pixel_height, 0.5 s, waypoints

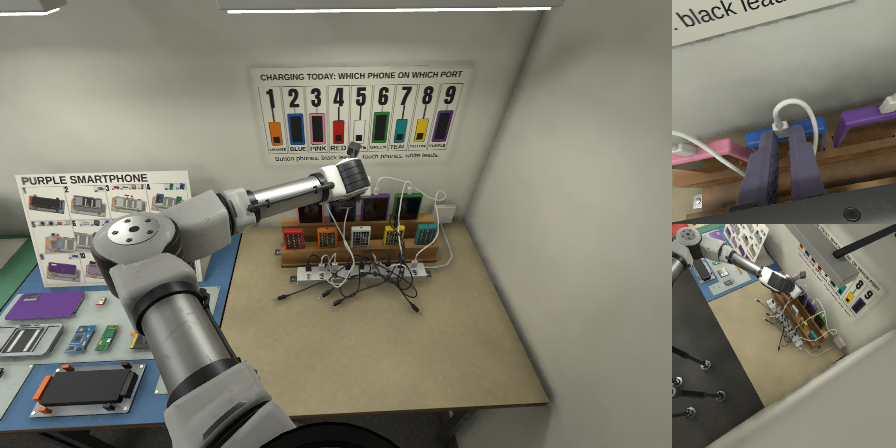R 19 521 655, -3 71 70, 100 0 4, 11. Base. Head -3 44. Camera 726, 0 69 72, 100 0 0

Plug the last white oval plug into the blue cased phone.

R342196195500500500489 B500500500
